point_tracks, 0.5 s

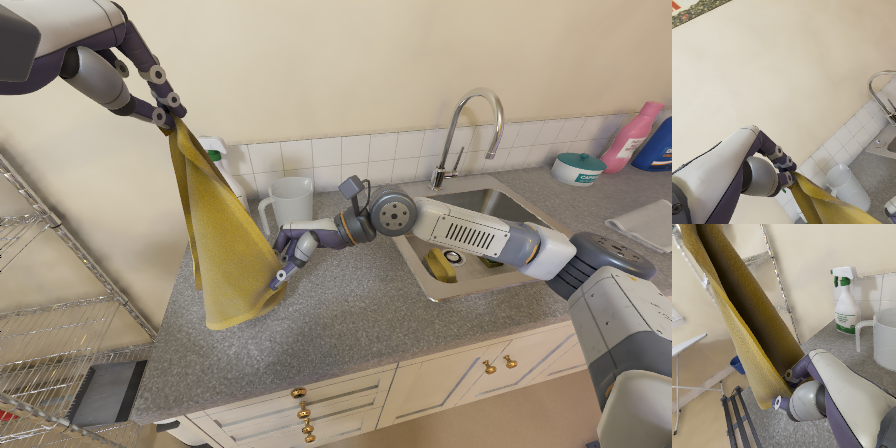R -104 89 421, -55 83 -12, -74 -42 52, 0, tips 16 37 126, 25 49 125, 7 50 126, -10 42 56, -22 42 51. L -180 -120 269, 8 20 98, -11 98 -19, 0, tips 15 -38 126, 25 -50 126, 8 -51 127, -10 -43 56, -22 -42 51. Base. Head -11 39. Camera 507, 0 -78 -63
0: (312.8, 216.6, 0.435)
1: (275.8, 280.1, 0.416)
2: (268.4, 273.6, 0.427)
3: (0.016, 0.037, 0.126)
4: (0.025, 0.049, 0.125)
5: (0.007, 0.050, 0.126)
6: (-0.010, 0.042, 0.056)
7: (-0.022, 0.042, 0.051)
10: (15.2, -19.8, 0.152)
11: (161.8, 117.0, 0.267)
12: (166.2, 100.0, 0.271)
13: (0.015, -0.038, 0.126)
14: (0.025, -0.050, 0.126)
15: (0.008, -0.051, 0.127)
16: (-0.010, -0.043, 0.056)
17: (-0.022, -0.042, 0.051)
base: (0.000, 0.000, 0.000)
head: (-0.201, 0.680)

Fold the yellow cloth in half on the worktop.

0: (322.2, 205.1, 0.414)
1: (287.4, 272.3, 0.406)
2: (279.5, 265.7, 0.417)
3: (0.017, 0.058, 0.119)
4: (0.021, 0.040, 0.122)
5: (0.006, 0.042, 0.122)
6: (-0.011, 0.042, 0.056)
7: (-0.021, 0.041, 0.051)
10: (11.8, -19.4, 0.152)
11: (157.4, 123.1, 0.265)
12: (162.5, 106.7, 0.270)
13: (0.017, -0.058, 0.119)
14: (0.022, -0.042, 0.123)
15: (0.005, -0.040, 0.122)
17: (-0.021, -0.041, 0.051)
